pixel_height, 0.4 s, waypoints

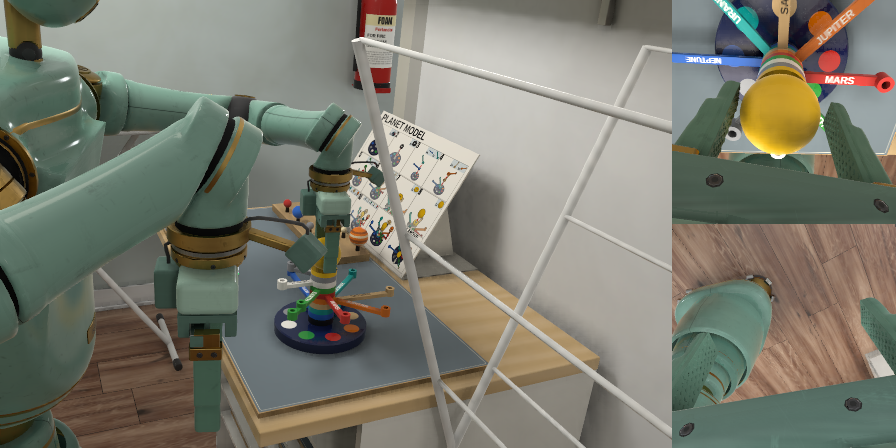R -91 356 516, 0 100 0, 15 0 -99, 110. L 13 449 1009, 0 100 0, 21 0 -98, 65. Base. Camera 601, 2 36 93, 100 -7 0

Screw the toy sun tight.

R209374245 L324255152500400501500 B500500500
